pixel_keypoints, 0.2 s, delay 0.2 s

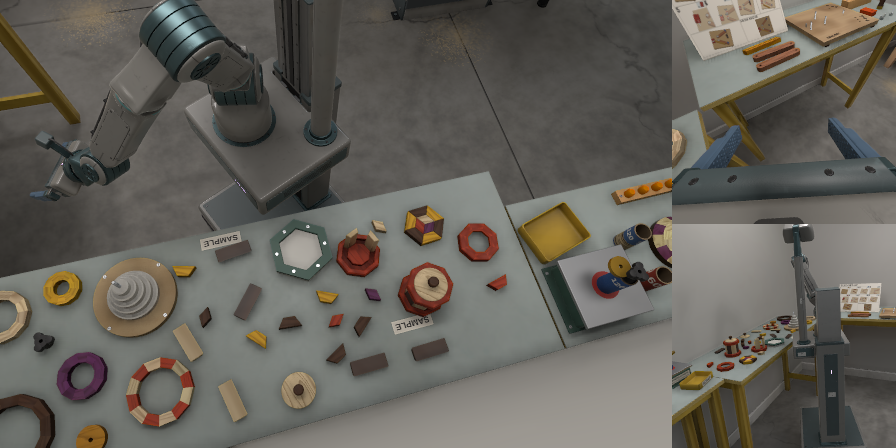R -639 -116 1010, -84 2 55, 22 -90 37, 110. Base. Camera 1097, 6 -36 -93

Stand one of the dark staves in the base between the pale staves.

R247421468214453485228410465 B500500500
